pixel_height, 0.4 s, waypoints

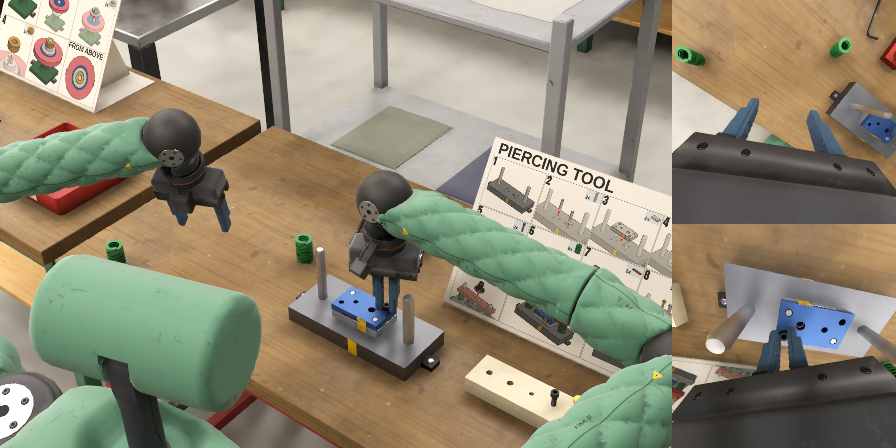R 37 1075 1248, 0 100 0, -96 0 28, 12. L -264 967 1348, 8 95 29, 96 0 -29, 68. Camera 1149, -3 59 81, 100 4 0

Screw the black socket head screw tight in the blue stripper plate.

R385302073500605500488 L203219182
